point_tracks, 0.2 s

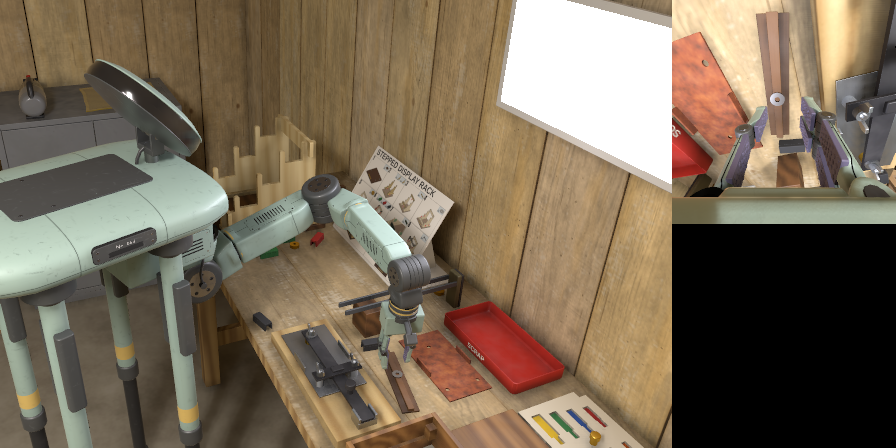R 134 297 1494, -6 80 60, -98 5 -17, 42. Base. Camera 1051, 4 -88 -48
0: (400.6, 316.3, 1.423)
1: (407.7, 353.2, 1.499)
2: (380.9, 355.6, 1.489)
base: (0.000, 0.000, 0.000)

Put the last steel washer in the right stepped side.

0: (403.5, 322.6, 1.435)
1: (410.4, 358.8, 1.512)
2: (383.9, 361.3, 1.501)
